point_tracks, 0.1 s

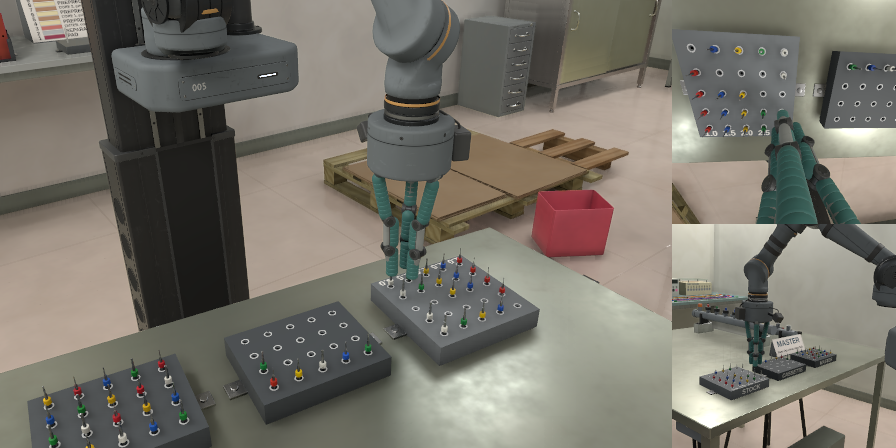R 88 53 775, 1 89 46, -29 44 -85, 15. Camera 484, -1 -89 -46
0: (406.9, 179.1, 0.720)
1: (404.9, 257.1, 0.790)
2: (399.8, 270.5, 0.760)

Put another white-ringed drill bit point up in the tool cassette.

0: (407.3, 194.6, 0.730)
1: (405.6, 270.1, 0.800)
2: (400.6, 283.9, 0.771)
